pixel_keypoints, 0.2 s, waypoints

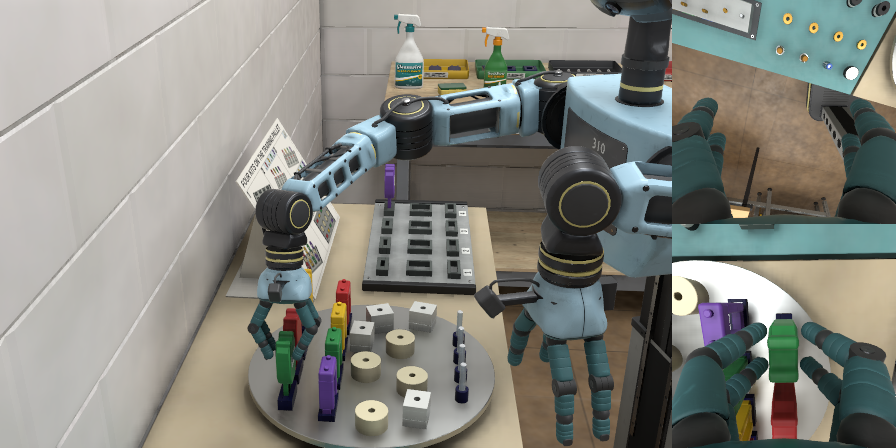R -82 197 1298, -1 98 19, -99 -3 11, 29, tips 19 -22 131, 19 23 131, -19 24 131, -19 -23 131. L 226 169 836, 2 91 42, -16 -41 90, 112, tips 19 66 131, 19 -66 131, -19 -66 131, -19 66 131. Base. Camera 843, -2 -91 -42

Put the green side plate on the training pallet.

R449581502461689503436688502t500505500i500494500m500495500r500505500 L728591500693690500745803500 B500500500
